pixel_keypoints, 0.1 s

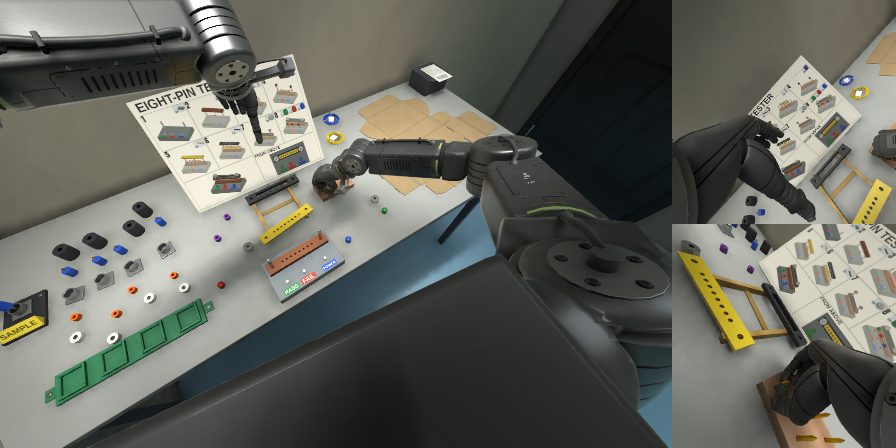R -36 -101 767, 0 51 86, -90 -38 23, 0, tips 14 31 91, 16 46 92, 6 36 63, -8 34 56, -18 33 50. L -165 -201 483, 0 51 86, 40 79 -47, 81, tips 13 10 103, 18 -89 104, 3 -90 105, -11 -90 102, -24 -88 86. Base. Camera 1434, 0 -51 -86

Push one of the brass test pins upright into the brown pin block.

R486409500t501502498i501498498m500500498r500500498l501500499 L394248500423371500410326500 B500500500
